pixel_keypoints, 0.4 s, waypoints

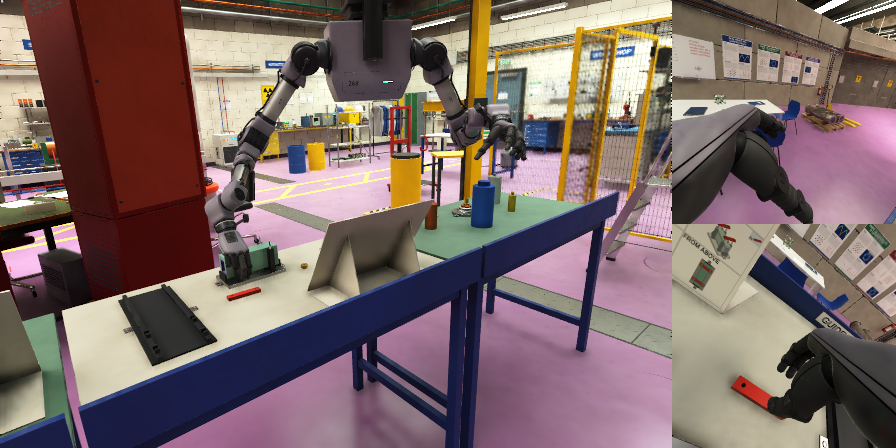R -296 154 1261, 4 96 28, 56 21 -80, 36, tips 15 21 125, 23 72 125, 5 72 125, -11 40 66, -27 37 59. L 442 -199 1117, -55 79 -26, -43 1 90, 96, tips 15 12 123, 26 -105 124, 5 -106 125, -16 -106 122, -40 -102 103. Base. Camera 569, -4 -96 -28

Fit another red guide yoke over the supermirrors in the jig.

R403547515405595511410602517t500500500i500500500m500499500r500500499l500500500 L674347500t500500500i500500500m500500500l500500500 B500500500
